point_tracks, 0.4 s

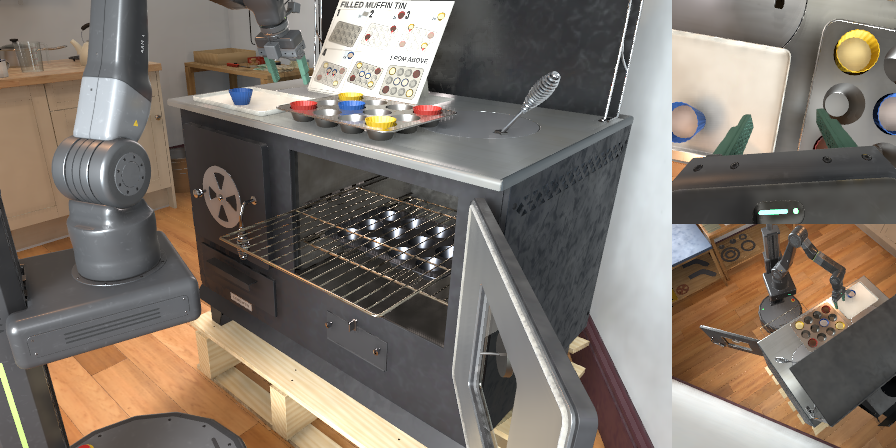R -116 -375 1358, 21 68 70, 88 18 -45, 82. Base. Camera 1294, 0 -91 -40
0: (276.0, 32.8, 1.275)
1: (273.3, 75.4, 1.381)
2: (306.6, 77.7, 1.336)
base: (0.000, 0.000, 0.000)

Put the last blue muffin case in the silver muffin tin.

0: (244.9, 30.5, 1.321)
1: (239.6, 72.2, 1.423)
2: (274.2, 73.7, 1.393)
